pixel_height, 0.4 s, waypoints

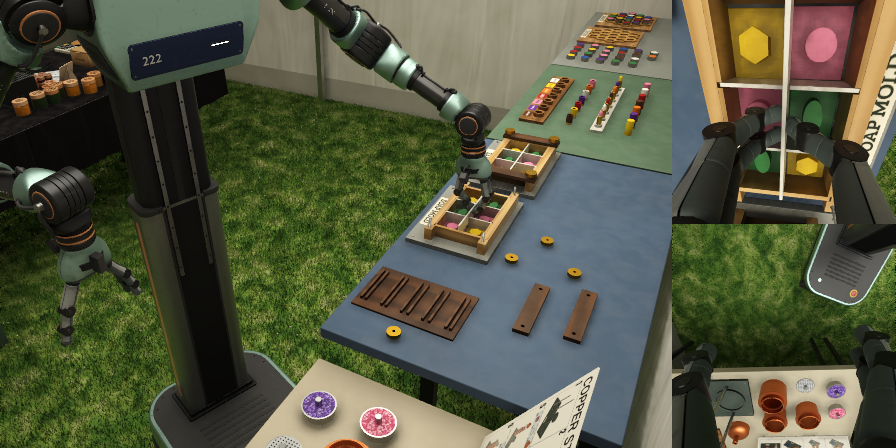R -436 689 800, 0 100 0, 49 0 87, 126, tips 0 -75 146, 12 74 147, -12 74 147. L 324 824 1322, 8 100 -5, -84 10 54, 0, tips 0 8 144, 12 -7 146, -12 -6 146. Base. Camera 881, -2 55 84, 100 4 0

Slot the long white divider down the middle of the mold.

R100309192500500500500m500500500 L473210045500500499500t500473483i500522488m500523487 B500500500
